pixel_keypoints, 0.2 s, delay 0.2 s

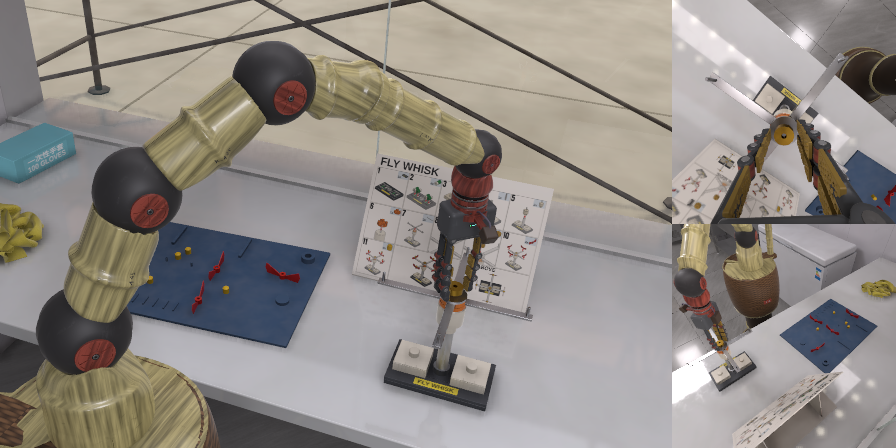R 226 112 1378, -4 83 56, -94 17 -31, 42. Base. Camera 1094, 4 -83 -55

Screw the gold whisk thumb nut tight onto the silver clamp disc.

R626509500620577505615595495 B500500500
